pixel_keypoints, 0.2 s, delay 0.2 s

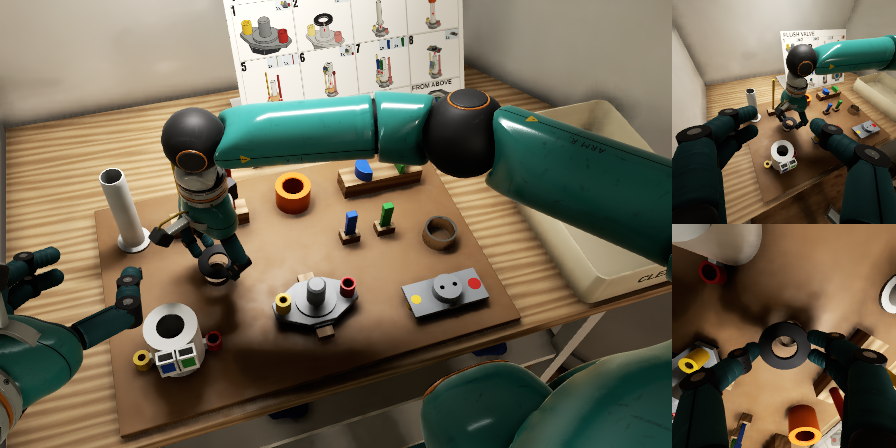R -171 49 842, -5 61 79, -75 -55 37, 49, tips 0 -34 145, 12 32 147, -12 33 147. L -219 45 517, 10 -45 89, 99 11 -6, 56, tips 0 37 146, 12 -36 147, -12 -36 147. Base. Camera 770, 6 -61 -79

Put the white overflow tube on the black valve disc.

R415451431435555441407521436t500511498i500491499m500491499 L199595687296521664220515658t500501500i500500499m500500499 B500500500
